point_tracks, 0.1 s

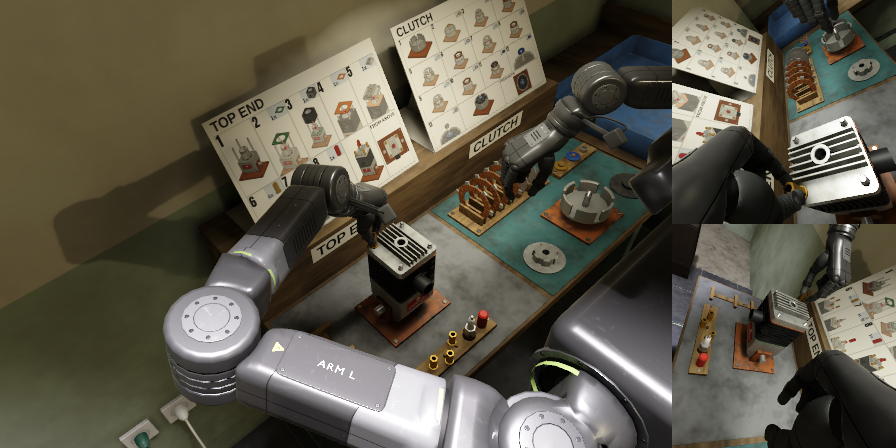R 352 -60 973, 10 69 72, -98 19 -4, 13, tips 16 27 124, 16 66 126, 6 44 74, -10 40 66, -21 39 59. L 66 19 950, 10 69 72, -55 64 -54, 0, tips 22 -36 124, 16 -58 125, 7 -45 63, -10 -43 56, -22 -41 51. Base. Camera 1787, -10 -69 -72
0: (532.1, 140.2, 0.887)
1: (529.3, 189.5, 0.974)
2: (512.6, 192.7, 0.972)
3: (0.016, 0.027, 0.124)
4: (0.016, 0.066, 0.126)
5: (0.006, 0.044, 0.074)
6: (-0.010, 0.040, 0.066)
7: (-0.021, 0.039, 0.059)
10: (367.3, 184.9, 0.863)
11: (367.9, 236.7, 0.944)
12: (373.5, 229.5, 0.955)
13: (0.022, -0.036, 0.124)
14: (0.016, -0.058, 0.125)
15: (0.007, -0.045, 0.063)
16: (-0.010, -0.043, 0.056)
17: (-0.022, -0.041, 0.051)
base: (0.000, 0.000, 0.000)

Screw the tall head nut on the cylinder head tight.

0: (532.7, 140.4, 0.887)
1: (529.7, 189.7, 0.974)
2: (513.1, 192.8, 0.973)
3: (0.015, 0.027, 0.124)
4: (0.015, 0.066, 0.126)
5: (0.006, 0.044, 0.075)
10: (368.2, 185.3, 0.863)
11: (367.0, 235.9, 0.946)
12: (375.9, 231.1, 0.952)
13: (0.020, -0.058, 0.115)
14: (0.019, -0.038, 0.117)
15: (0.006, -0.045, 0.063)
16: (-0.011, -0.043, 0.056)
